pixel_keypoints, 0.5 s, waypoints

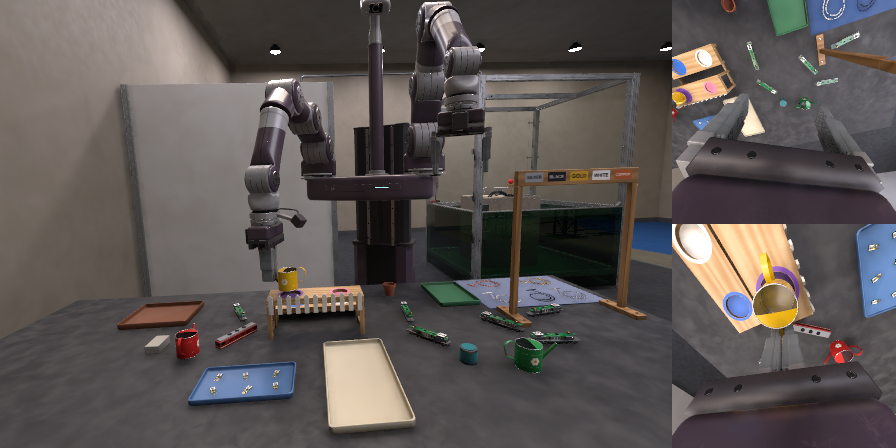R -156 121 749, 4 99 15, -19 15 -97, 5. L 281 -127 720, 3 99 13, 92 2 -38, 94. Base. Camera 352, -3 -99 -13

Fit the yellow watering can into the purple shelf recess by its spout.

R431503501435576496432579505 L623333500 B500500500
